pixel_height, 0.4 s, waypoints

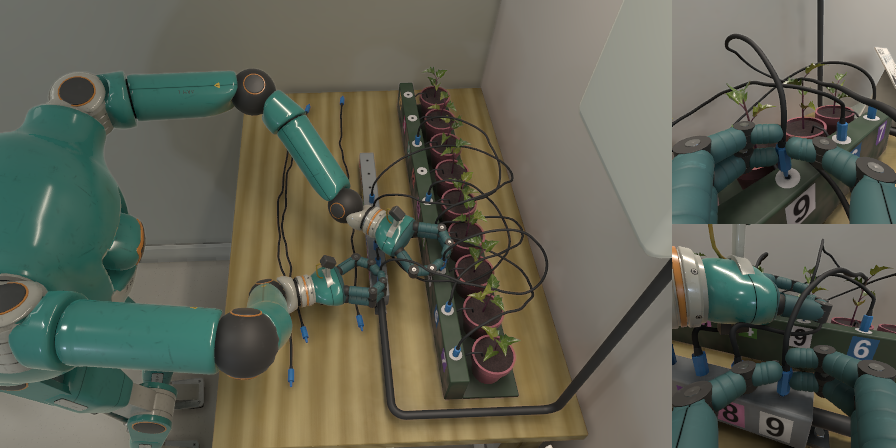R 89 941 617, 96 6 27, 28 -15 -95, 3, tips 0 -10 128, 12 9 130, -12 11 131. L 206 893 612, 82 4 -57, -57 14 -81, 3, tips 0 10 128, 12 -9 130, -12 -11 131. Base. Camera 1009, 0 78 62, 100 1 0

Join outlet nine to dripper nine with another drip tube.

R383275064500500501497t500515490i500489493m500485491 L443264110499500499497t500485490i500512493m500515491 B500500500
